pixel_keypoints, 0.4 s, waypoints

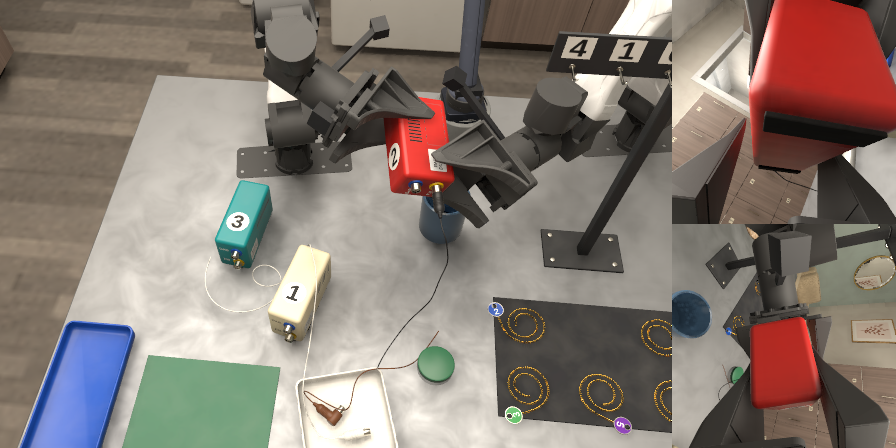R 105 -130 822, 82 57 0, 30 -43 -85, 50. L 114 -68 795, -77 44 -47, -30 40 87, 75. Camera 850, -1 -57 -82

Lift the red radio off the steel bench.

R504269500570367495589328505 L649367498576437479596402517
